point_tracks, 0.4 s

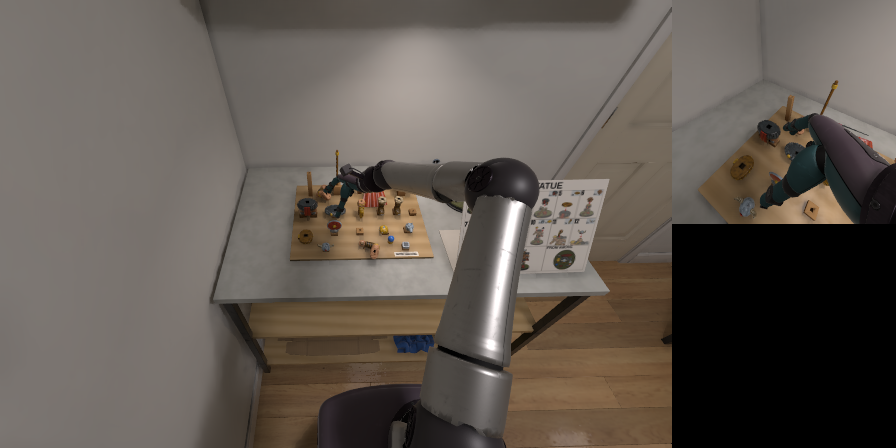R -9 -71 955, -48 68 55, -28 -72 64, 96, tips 15 -12 123, 23 104 125, 7 106 125, -10 40 66, -21 39 59. Base. Camera 828, 0 -66 -75
0: (351.5, 171.6, 0.888)
1: (337.3, 213.4, 0.918)
2: (327.4, 188.9, 0.992)
3: (0.015, -0.012, 0.123)
4: (0.023, 0.104, 0.125)
5: (0.007, 0.106, 0.125)
6: (-0.010, 0.040, 0.066)
7: (-0.021, 0.039, 0.059)
base: (0.000, 0.000, 0.000)

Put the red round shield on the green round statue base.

0: (352.3, 184.9, 0.924)
1: (337.2, 221.1, 0.964)
2: (330.2, 203.5, 1.017)
3: (0.015, 0.010, 0.125)
4: (0.023, 0.085, 0.126)
5: (0.007, 0.085, 0.125)
7: (-0.021, 0.040, 0.060)
